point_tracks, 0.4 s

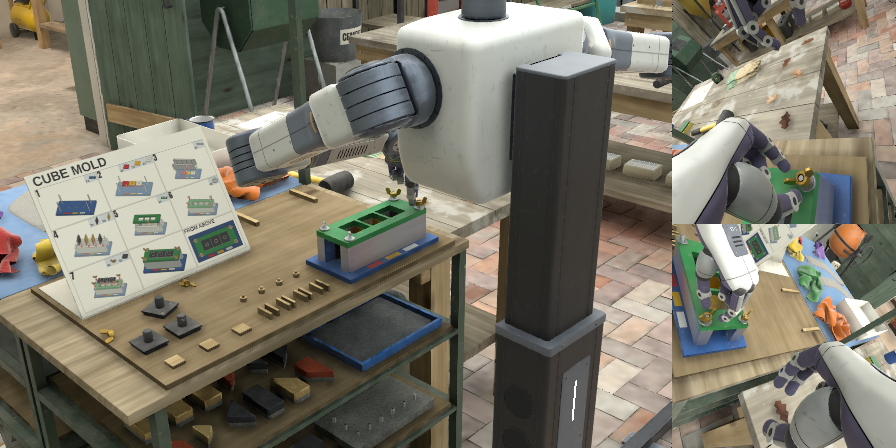R 300 -192 1997, 4 91 41, -99 0 11, 35, tips 15 22 125, 24 71 125, 6 72 125, -10 40 66, -22 39 60. L 172 -62 1911, 10 89 45, -21 46 -86, 11, tips 14 -29 124, 15 -65 125, 6 -45 70, -10 -40 64, -22 -40 57. Base. Camera 861, -4 -91 -41
0: (465.6, 89.8, 1.948)
1: (476.4, 140.2, 1.994)
2: (452.6, 140.3, 2.000)
3: (0.015, 0.022, 0.125)
4: (0.024, 0.071, 0.125)
5: (0.006, 0.072, 0.125)
6: (-0.010, 0.040, 0.066)
7: (-0.022, 0.039, 0.060)
10: (408.8, 144.8, 1.857)
11: (411.4, 198.1, 1.897)
12: (413.3, 192.0, 1.924)
13: (0.014, -0.029, 0.124)
14: (0.015, -0.065, 0.125)
15: (0.006, -0.045, 0.070)
16: (-0.010, -0.040, 0.064)
17: (-0.022, -0.040, 0.057)
base: (0.000, 0.000, 0.000)

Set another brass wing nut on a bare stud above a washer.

0: (465.6, 89.8, 1.947)
1: (476.4, 140.1, 1.994)
2: (452.5, 140.2, 2.000)
6: (-0.010, 0.040, 0.065)
7: (-0.021, 0.039, 0.060)
10: (402.5, 134.6, 1.842)
11: (405.4, 188.4, 1.883)
12: (407.1, 182.5, 1.910)
14: (0.015, -0.065, 0.126)
15: (0.006, -0.045, 0.073)
16: (-0.010, -0.040, 0.066)
17: (-0.021, -0.040, 0.059)
